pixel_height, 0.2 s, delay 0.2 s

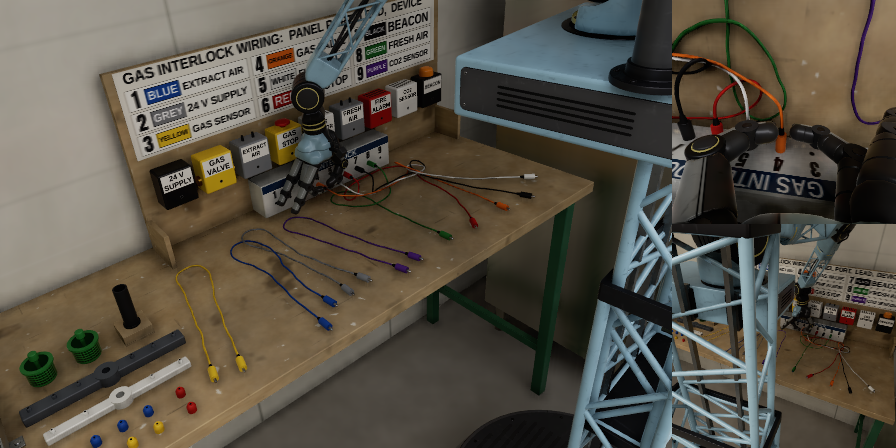R -89 719 1342, 6 100 6, -76 8 -65, 13, tips 0 -19 158, 30 125 157, 0 17 161, -30 126 156. Base. Camera 757, -5 53 85, 100 9 0

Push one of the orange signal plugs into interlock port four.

R326186046500501500501t500500500i500500500m500500500r500499501 B500500500
